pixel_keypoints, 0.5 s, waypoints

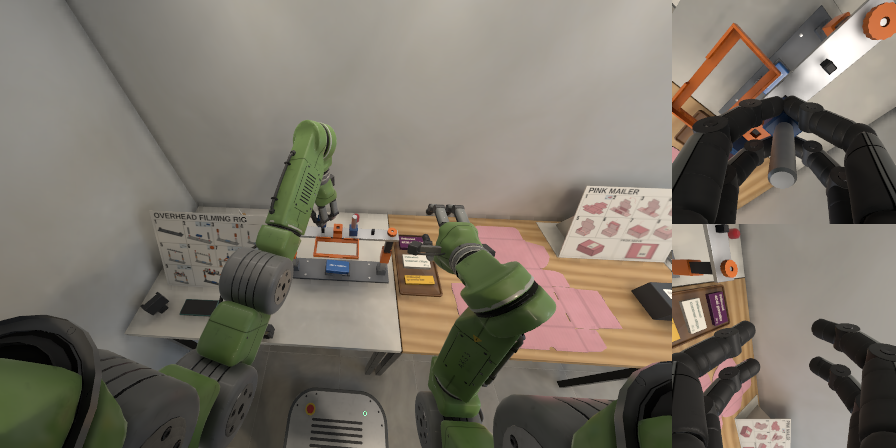R 224 4 531, 6 -35 94, 1 -94 -35, 45, tips 18 -31 147, 18 31 147, -18 31 147, -18 -30 147. L -42 -18 711, 2 64 77, -67 -56 49, 0, tips 19 6 145, 18 -7 145, -18 -7 145, -18 6 146. Base. Camera 1662, 0 -64 -77

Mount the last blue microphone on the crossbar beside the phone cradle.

R621538500597523502601479498t500501500i500500500m500500500r500500500 L483449516483490515487495515t499480488i502532479m502532479r502466477 B500500500
